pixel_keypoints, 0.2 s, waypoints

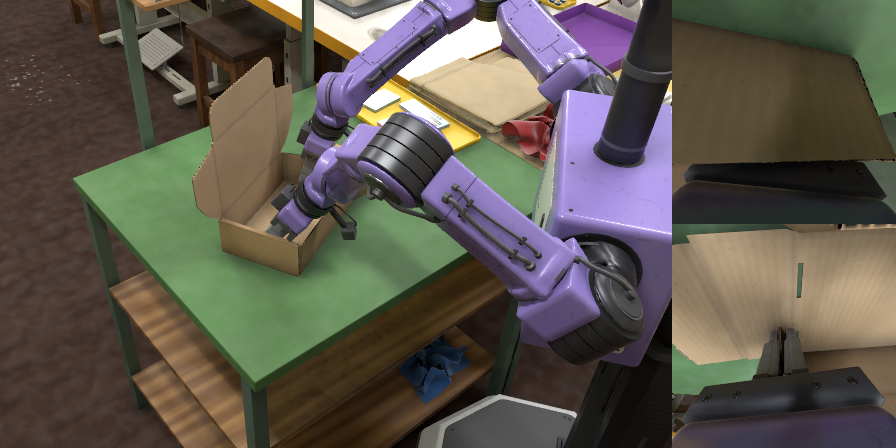R -56 -97 1442, -31 67 67, -29 61 -74, 10. L -125 29 1283, -62 52 58, -33 50 -80, 0. Base. Camera 884, 3 -76 -65

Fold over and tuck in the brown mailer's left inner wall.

R488360504473421502469430507 L468475498425534495431523498 B500500500
